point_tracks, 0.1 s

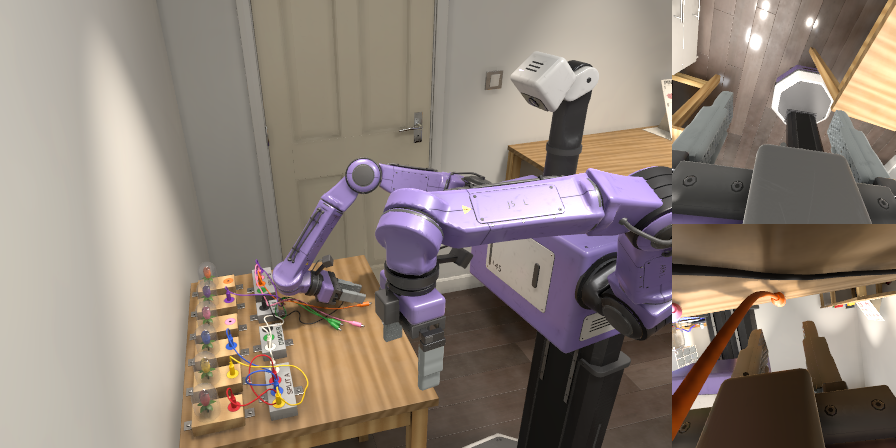R 63 197 1398, 91 25 34, -21 -44 87, 36. L 106 184 705, 5 88 47, -36 -42 83, 94. Base. Camera 882, -6 -88 -47
0: (318.2, 284.0, 1.357)
1: (359.8, 298.5, 1.373)
2: (354.9, 287.3, 1.422)
10: (410.9, 283.1, 0.648)
11: (391.0, 328.7, 0.752)
12: (430.3, 380.2, 0.658)
base: (0.000, 0.000, 0.000)

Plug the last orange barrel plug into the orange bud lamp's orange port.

0: (319.6, 283.7, 1.357)
1: (360.1, 298.1, 1.380)
2: (356.2, 289.2, 1.418)
10: (410.7, 283.3, 0.648)
11: (390.9, 328.8, 0.752)
12: (430.1, 380.4, 0.658)
